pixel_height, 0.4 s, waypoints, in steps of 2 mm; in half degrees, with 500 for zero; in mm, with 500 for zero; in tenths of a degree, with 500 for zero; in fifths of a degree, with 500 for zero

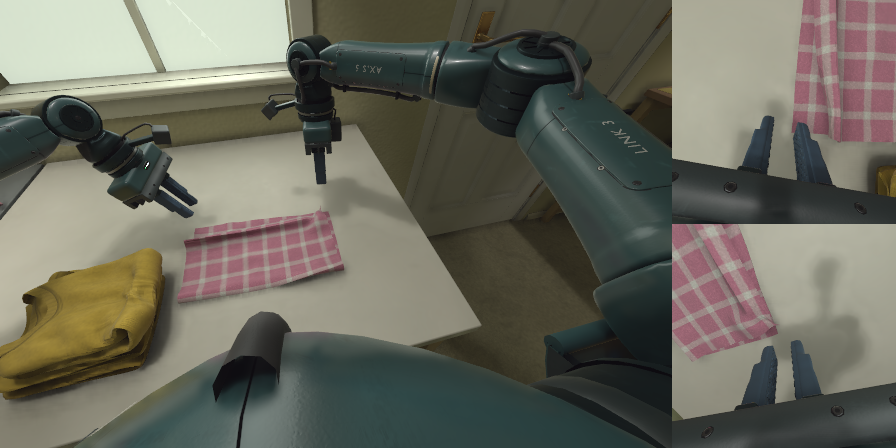R -32 340 440, 4 99 -13, -8 13 99, 16. L -304 370 377, 39 91 10, 7 8 -99, 22. Base. Head -14 48. Camera 1228, 0 75 66, 100 0 0

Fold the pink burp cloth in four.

R320174444499499500500 L186207424514510475500 B500500500 E502500
